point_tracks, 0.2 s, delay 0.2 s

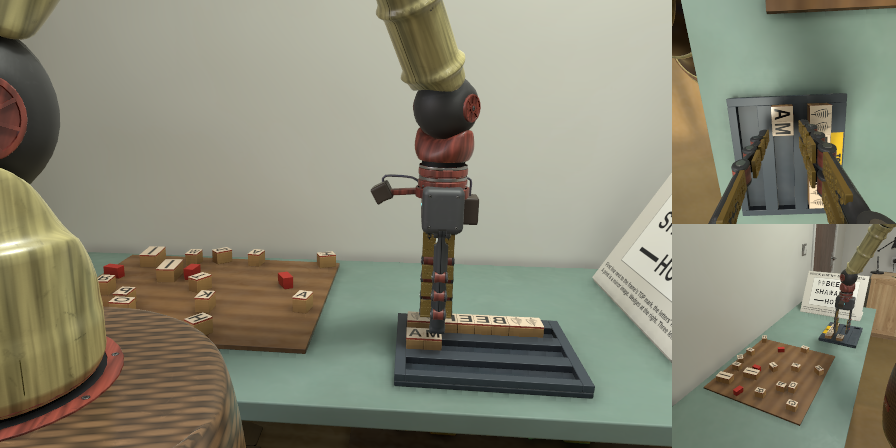R 140 120 825, 0 97 24, 13 -24 96, 44. Base. Camera 386, 0 -97 -25
0: (439.6, 225.8, 0.796)
1: (436.7, 318.8, 0.794)
2: (435.0, 301.2, 0.856)
base: (0.000, 0.000, 0.000)

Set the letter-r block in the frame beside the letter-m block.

0: (369.9, 203.9, 0.827)
1: (367.1, 293.5, 0.825)
2: (369.8, 278.5, 0.887)
